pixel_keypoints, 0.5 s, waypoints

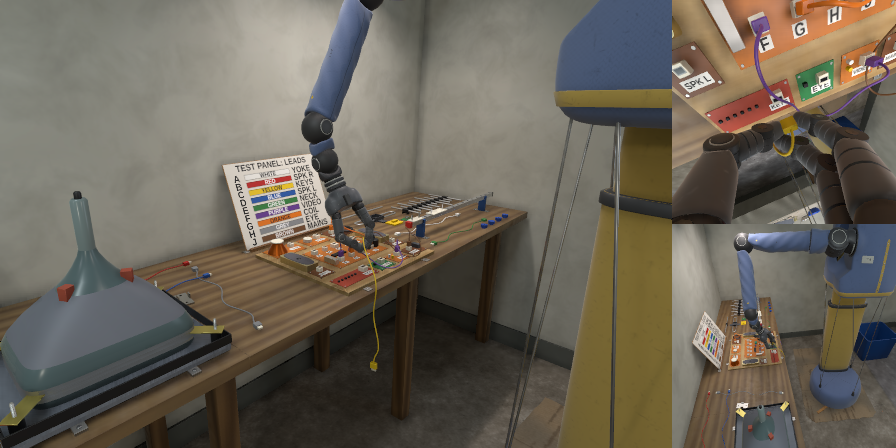R 75 61 1217, 41 91 5, 86 -40 32, 0, tips 0 -11 175, 15 20 179, -15 -2 173. Base. Camera 1232, 0 -96 -29

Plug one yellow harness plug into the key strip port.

R503491511519548504525544504t500522488i500473489m500491495 B500500500
